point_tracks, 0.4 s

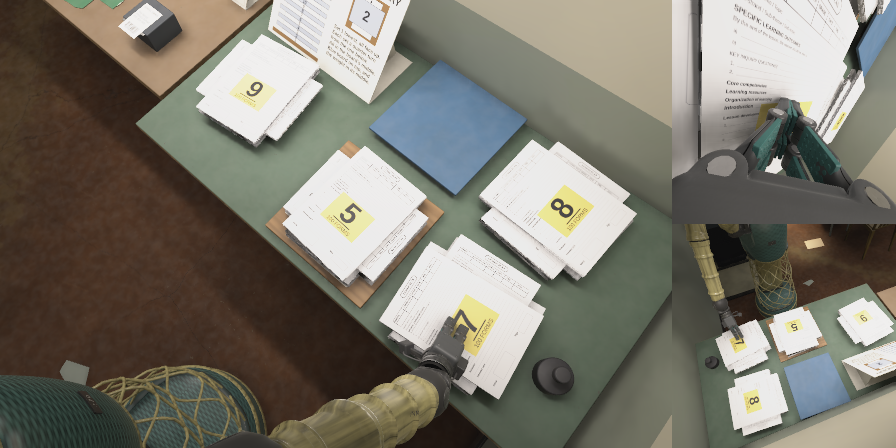R 261 229 1041, 45 -32 83, 34 -80 -49, 0. Base. Camera 1160, -7 -35 -93
0: (439.7, 358.2, 0.941)
1: (452.1, 330.9, 1.046)
2: (456.4, 324.5, 1.036)
base: (0.000, 0.000, 0.000)

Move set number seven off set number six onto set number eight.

0: (427.6, 379.2, 0.931)
1: (441.0, 349.9, 1.036)
2: (445.3, 343.5, 1.027)
